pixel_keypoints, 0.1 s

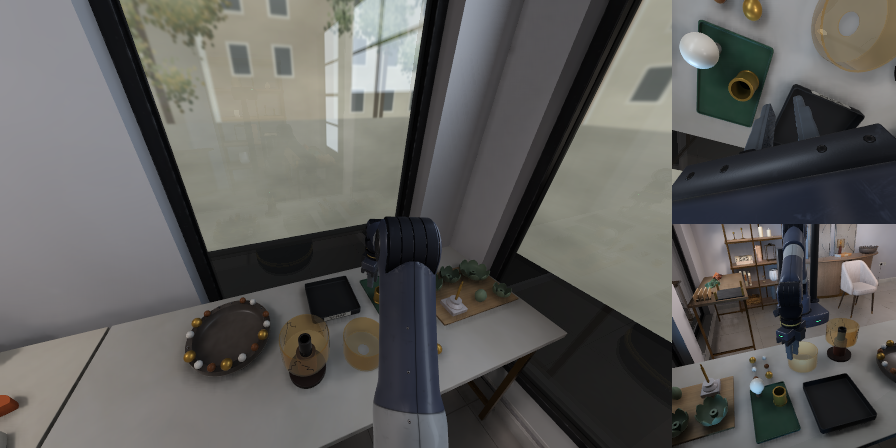R 135 212 828, 0 86 50, -56 42 -72, 26. Base. Camera 775, 0 -87 -50

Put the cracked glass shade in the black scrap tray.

R531551444533586445524597449 B500500500
